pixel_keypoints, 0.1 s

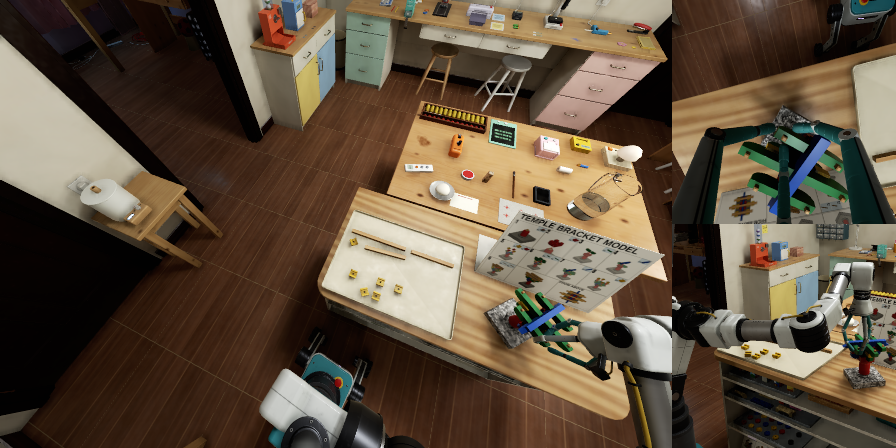R 631 355 675, 0 48 88, -40 -80 44, 30, tips 0 -22 199, 18 11 199, -18 10 200. Base. Camera 932, -1 -48 -88

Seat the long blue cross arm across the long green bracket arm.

R744671502715689499698658505t500500500i500500499m500500500 B500500500
